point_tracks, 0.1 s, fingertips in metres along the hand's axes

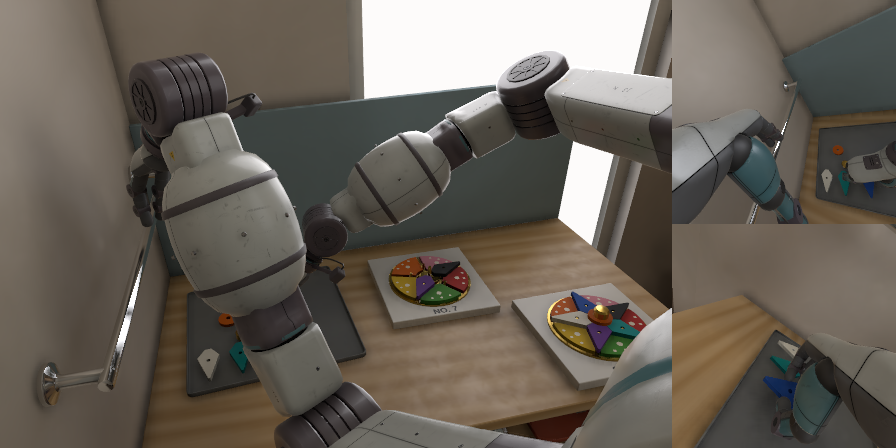R -124 230 994, 2 87 49, -97 15 -21, 16, tips 24 32 134, 26 82 136, 9 54 87. L -236 3 744, 5 86 50, 74 30 -60, 119, tips 21 14 152, 30 -130 154, 6 -130 154. Base. Camera 723, -5 -86 -50
0: (268.3, 289.3, 0.935)
1: (282.3, 335.5, 0.998)
2: (264.8, 338.9, 0.991)
3 thumb: (0.024, 0.032, 0.134)
4 index: (0.026, 0.082, 0.136)
5 middle: (0.009, 0.054, 0.087)
10: (160.4, 150.4, 0.684)
11: (205.7, 239.8, 0.702)
12: (154.6, 211.7, 0.785)
13 thumb: (0.021, 0.014, 0.152)
14 index: (0.030, -0.130, 0.154)
15 middle: (0.006, -0.130, 0.154)
base: (0.000, 0.000, 0.000)

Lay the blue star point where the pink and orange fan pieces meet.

0: (273.9, 271.3, 0.925)
1: (287.6, 319.6, 0.986)
2: (270.6, 321.4, 0.983)
3 thumb: (0.024, 0.033, 0.133)
4 index: (0.026, 0.080, 0.135)
5 middle: (0.009, 0.054, 0.088)
10: (160.4, 150.9, 0.683)
11: (205.7, 240.3, 0.702)
12: (154.5, 212.2, 0.785)
13 thumb: (0.021, 0.013, 0.152)
